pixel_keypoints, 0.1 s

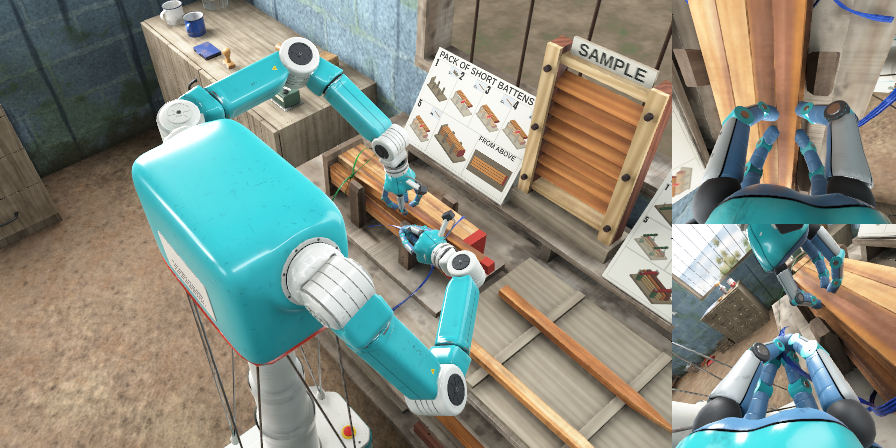R 173 19 1480, -52 -39 76, 33 73 60, 0, tips 0 -4 125, 7 0 126, 0 4 127, -7 0 127. L 181 -51 1586, 24 66 71, -11 75 -66, 28, tips 0 24 122, 16 0 122, 0 -16 122, -25 0 123. Base. Camera 2093, -6 -70 -71

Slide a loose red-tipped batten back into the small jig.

R601541500568506500570514500t500519489i474500482m500472484r527500482 L562420496569476498570463492t500475486i466500475m500533474r538500473
